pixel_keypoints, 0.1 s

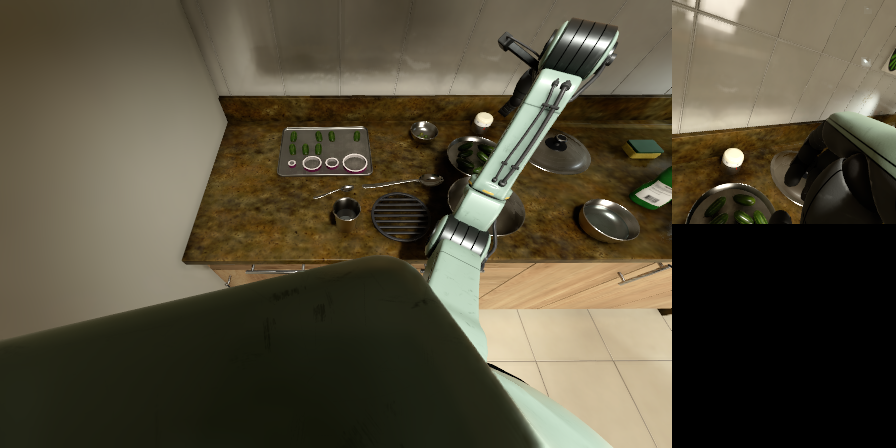R 428 -287 631, -3 24 97, 77 -61 17, 15, tips 22 32 129, 23 81 131, 7 52 89, -13 48 79. Base. Head 76 58. Camera 1526, 0 -53 -85

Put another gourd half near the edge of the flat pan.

R716259500t501499500i500499500m500500500r500500500 B514501558
